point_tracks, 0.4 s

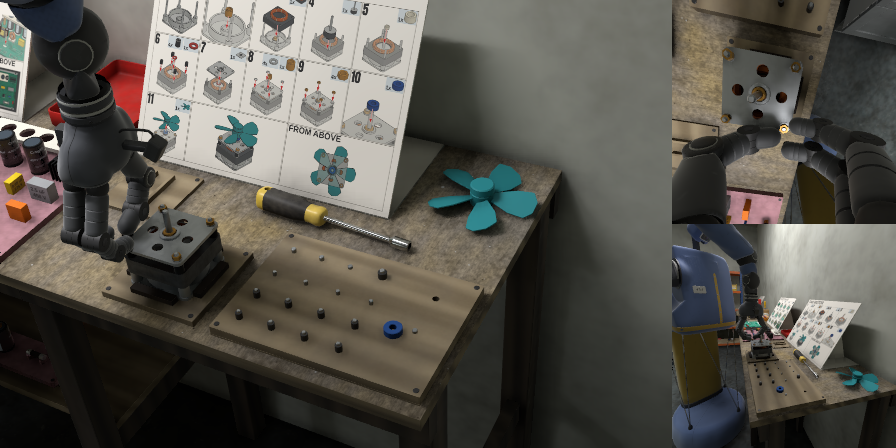R -258 18 1150, 6 79 61, -36 59 -72, 4, tips 0 -15 159, 15 15 161, -15 8 157. Camera 766, -7 -78 -62
0: (99.7, 155.3, 1.076)
1: (126.2, 232.1, 1.158)
2: (115.9, 244.1, 1.141)
3: (0.000, -0.015, 0.159)
4: (0.015, 0.015, 0.161)
5: (-0.015, 0.008, 0.157)

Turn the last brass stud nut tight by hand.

0: (98.1, 158.1, 1.072)
1: (117.0, 234.1, 1.156)
2: (122.6, 247.7, 1.135)
3: (0.000, -0.017, 0.159)
4: (0.015, 0.015, 0.160)
5: (-0.015, 0.015, 0.159)
